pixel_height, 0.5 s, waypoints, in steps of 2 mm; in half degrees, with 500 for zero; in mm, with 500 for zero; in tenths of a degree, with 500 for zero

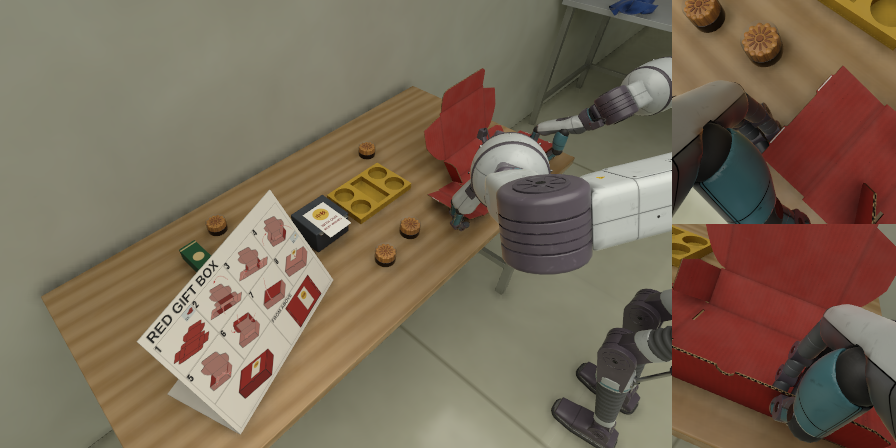R 592 854 1063, -20 96 -18, -70 -1 72, 0, tips 24 51 150, 31 67 153, 7 68 152. L 362 859 864, 42 84 34, 79 -53 30, 75, tips 21 -11 153, 30 -106 155, 6 -106 154. Base. Camera 1697, -3 72 69, 100 4 0

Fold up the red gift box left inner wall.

R535164414500500498500t502525489i499482492m500494497 L484185445486497528498t500500500i500501500m500500500 B500500500
